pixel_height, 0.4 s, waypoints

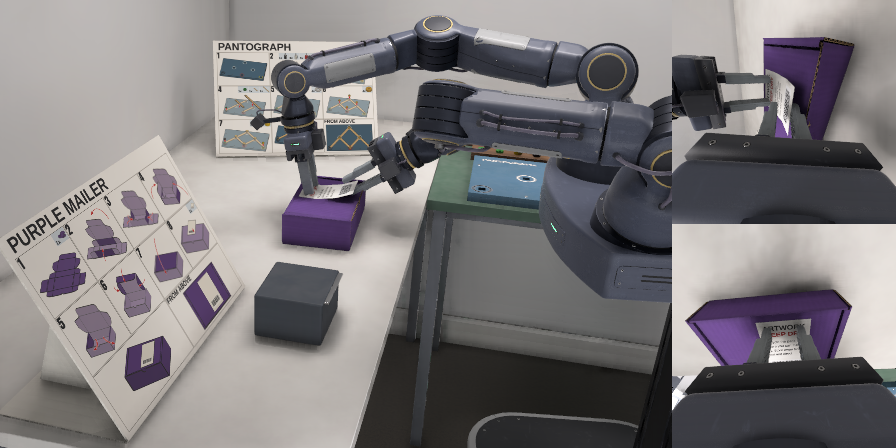R -29 598 1481, 20 98 -3, 17 0 99, 36. L 57 587 1466, -81 57 14, 56 82 -10, 18. Base. Camera 677, 2 42 91, 100 -4 0

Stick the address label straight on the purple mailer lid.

R310187072500500500500 L359178102500500499500 B500500500
